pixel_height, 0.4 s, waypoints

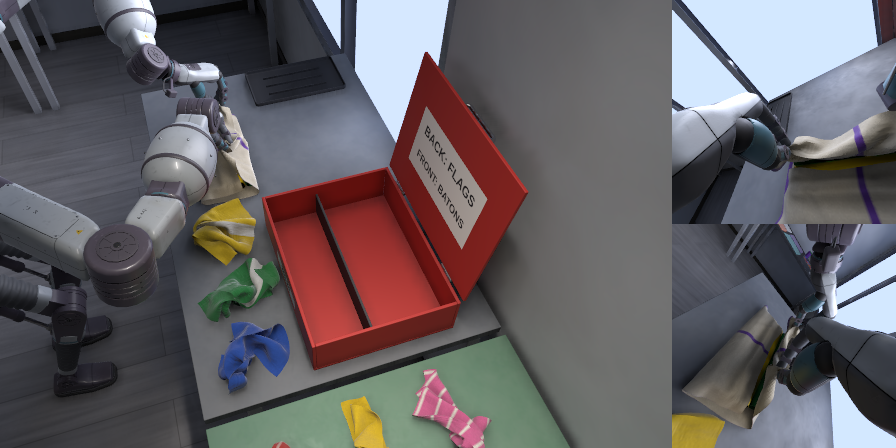R -306 1106 1164, 30 94 13, -33 -2 94, 0, tips 23 54 150, 30 72 154, 6 68 152. L -354 1125 1363, 17 98 14, -78 22 -59, 0, tips 21 -53 151, 28 -71 155, 6 -66 152. Base. Camera 1254, 0 78 63, 100 0 0

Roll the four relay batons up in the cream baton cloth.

R213142158500500497500t502520491i499482493m500495498 L207100139498504503500t503476490i500520492m500506497 B500500500
